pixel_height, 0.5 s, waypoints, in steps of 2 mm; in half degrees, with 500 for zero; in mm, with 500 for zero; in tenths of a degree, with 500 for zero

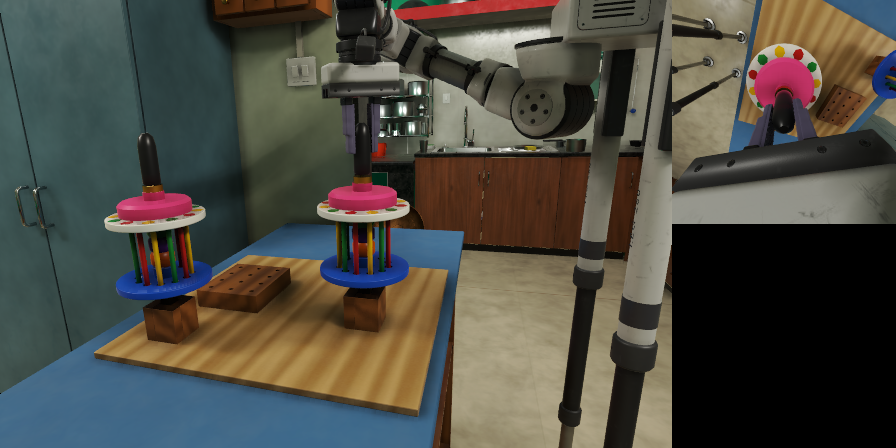R 39 52 692, 0 100 0, -96 0 -27, 26. Base. Camera 1172, -1 25 97, 100 4 0

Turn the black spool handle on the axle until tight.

R360144560500621500474 B500500500
